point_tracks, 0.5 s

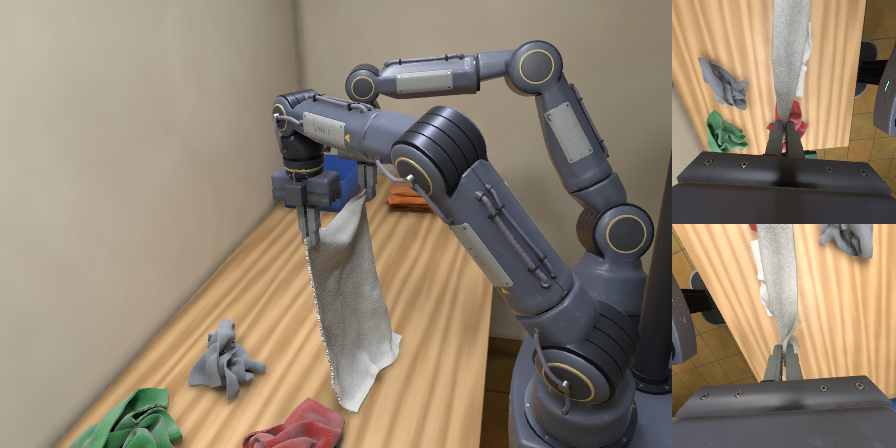R 67 -66 1249, 6 91 40, -86 -16 48, 4. L -45 23 1064, 7 91 41, 89 13 -44, 5. Base. Camera 809, -5 -91 -41
0: (365.2, 134.8, 1.200)
1: (372.5, 191.8, 1.243)
2: (362.1, 190.2, 1.254)
10: (303.8, 171.9, 1.015)
11: (315.8, 237.0, 1.059)
12: (303.8, 235.1, 1.070)
base: (0.000, 0.000, 0.000)

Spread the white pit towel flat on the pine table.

0: (361.1, 130.1, 1.200)
1: (368.9, 187.0, 1.244)
2: (357.4, 185.4, 1.256)
10: (301.3, 167.3, 1.011)
11: (312.4, 232.9, 1.056)
12: (300.5, 230.7, 1.066)
